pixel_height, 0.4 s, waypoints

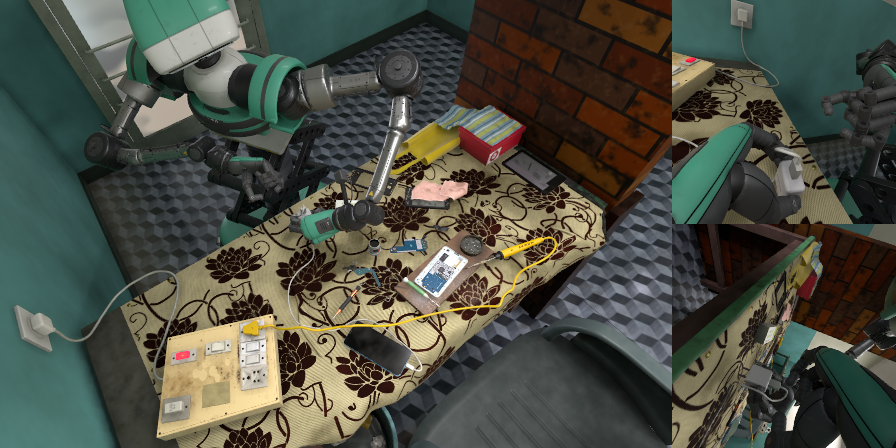R -231 826 690, 46 38 -80, 86 3 51, 20, tips 17 22 107, 17 72 108, 6 44 74, -10 40 66, -21 40 59. L -147 870 649, -40 65 65, 85 0 52, 32, tips 13 -20 124, 25 -67 126, 10 -68 126, -10 -43 56, -22 -41 51. Camera 937, -6 81 58, 100 7 0

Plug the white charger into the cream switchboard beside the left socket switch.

R254193128499497498500t500500500i500500500m500500499r500500500l500500500 L281226118501481500485t507454481i496524491m495525488r500500500l500500501
